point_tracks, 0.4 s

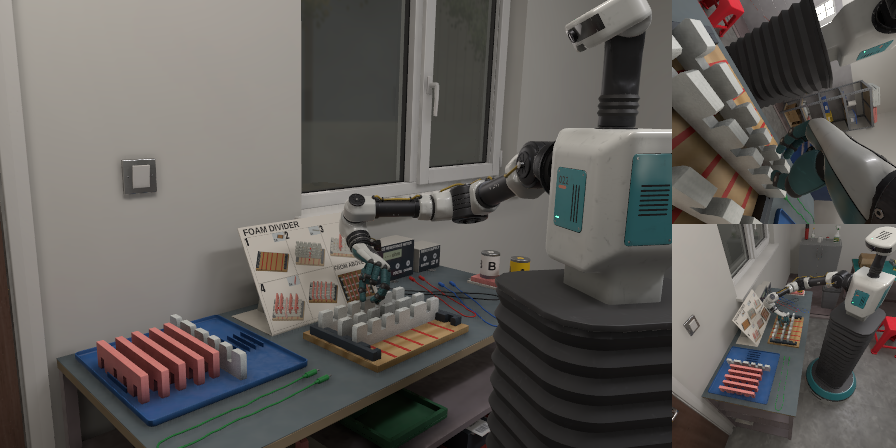R 85 186 1395, -24 93 -28, 73 -1 -68, 24, tips 15 27 125, 24 66 125, 7 66 125, -10 40 67, -21 39 59. Base. Camera 568, 1 -98 -19
0: (378.9, 251.6, 1.428)
1: (361.9, 295.8, 1.410)
2: (375.4, 297.1, 1.380)
3: (0.015, 0.027, 0.125)
4: (0.024, 0.066, 0.125)
5: (0.007, 0.066, 0.125)
6: (-0.010, 0.040, 0.067)
7: (-0.021, 0.039, 0.059)
base: (0.000, 0.000, 0.000)

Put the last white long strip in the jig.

0: (378.6, 251.8, 1.428)
1: (361.6, 295.9, 1.409)
2: (375.0, 297.2, 1.379)
4: (0.024, 0.066, 0.126)
base: (0.089, 0.057, -0.058)
